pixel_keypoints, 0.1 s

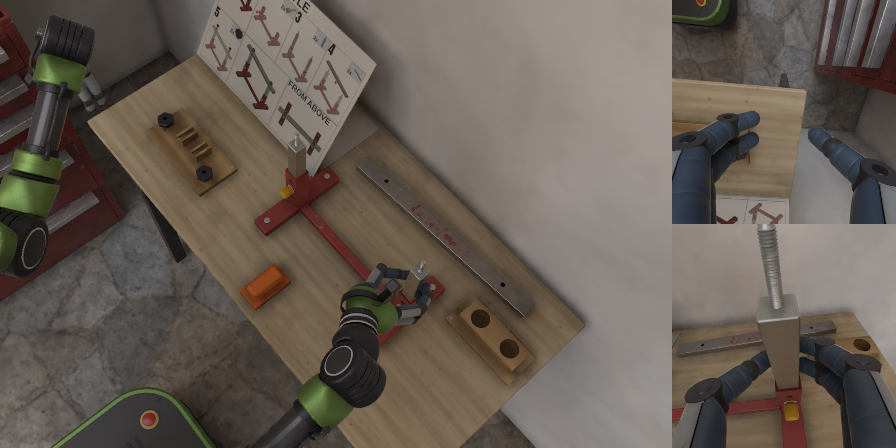R 131 102 1145, 67 -28 68, 62 72 -31, 19, tips 0 -18 145, 12 18 146, -12 18 146. L -502 -261 1346, -4 41 91, -64 -71 29, 47, tips 0 32 145, 12 -32 146, -12 -32 146. Base. Camera 1270, 4 -41 -91

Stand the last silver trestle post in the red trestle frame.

R531629507570582504579598508t500520492i500482493m500482493 L231247500240287501260321499t500501500i500500500m500500500 B500500500
